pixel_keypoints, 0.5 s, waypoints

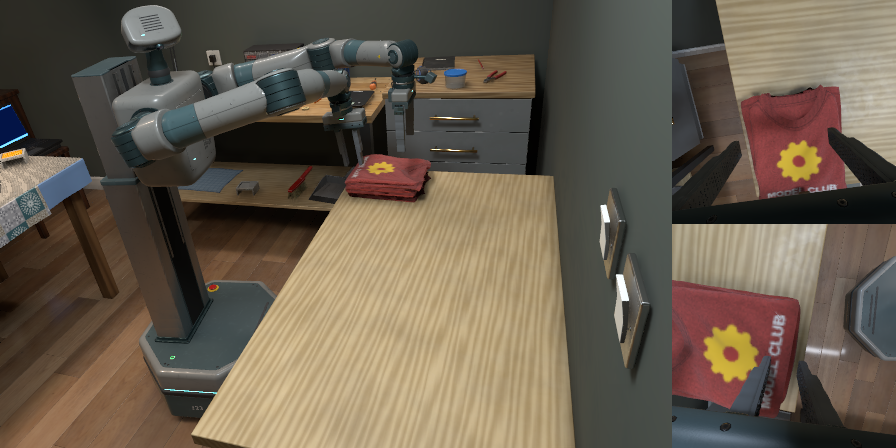R 57 -203 1679, 22 86 47, -93 3 37, 39. L 216 -262 1607, 10 86 51, -31 51 -80, 126. Base. Camera 1572, -10 -85 -51

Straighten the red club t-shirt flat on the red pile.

R509365508525415508508417508 L567316500 B500500500
